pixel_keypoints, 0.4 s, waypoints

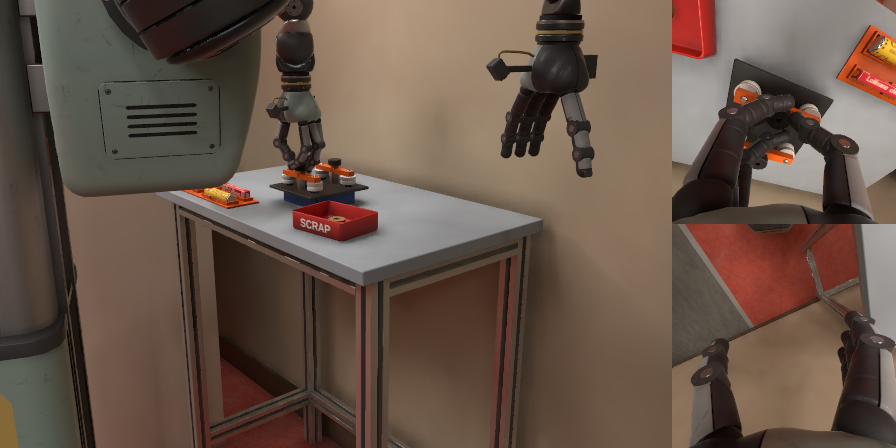R 291 -94 915, 1 96 28, -29 -26 92, 126, tips 0 -75 145, 23 74 147, 0 74 147, -23 74 147. L -76 -124 1368, 2 96 28, -83 -14 54, 20, tips 0 14 143, 23 2 139, 0 -24 147, -23 2 139. Base. Camera 353, -1 -96 -28

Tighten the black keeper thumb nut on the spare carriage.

R719261499 L462318498463406499464409497t500481492i500495502m500525493r500494503 B500500500
